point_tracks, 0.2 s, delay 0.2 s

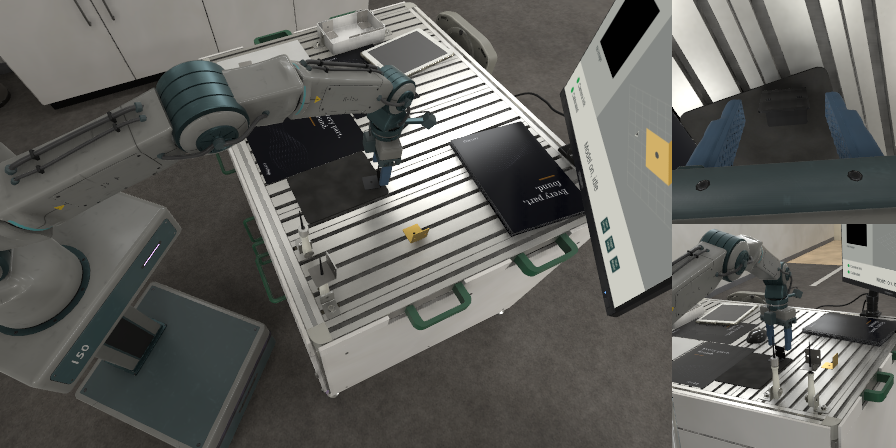R 106 -131 866, 2 52 85, 16 84 -52, 62. Camera 723, -2 -52 -85
0: (384.9, 130.4, 0.764)
1: (376.1, 155.1, 0.887)
2: (383.7, 181.3, 0.845)

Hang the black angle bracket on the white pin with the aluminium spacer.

0: (383.6, 140.6, 0.789)
1: (375.1, 163.2, 0.912)
2: (382.7, 189.0, 0.870)
